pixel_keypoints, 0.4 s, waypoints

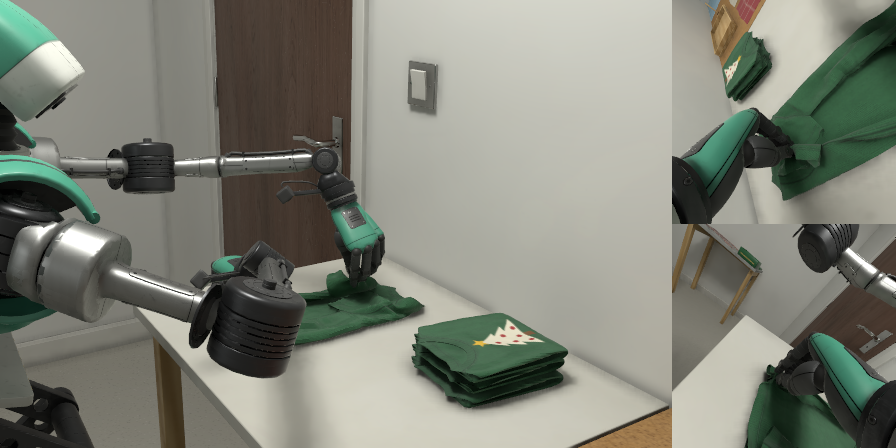R -202 147 1379, -20 76 62, -43 -64 64, 0, tips 12 41 125, 21 52 126, 3 51 126, -13 47 121, -28 49 110. L 36 99 1457, 6 84 54, -52 -44 74, 0, tips 16 -44 125, 23 -54 127, 8 -48 125, -13 -47 122, -28 -49 110. Base. Camera 593, 1 -95 -30

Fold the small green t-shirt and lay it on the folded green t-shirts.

R393549502387626504384614504t507536481i499479490m502489495r500500500l500500500 L518504494517579496525589493t504465481i496525488m497510494r500500500l500500500 B500500500
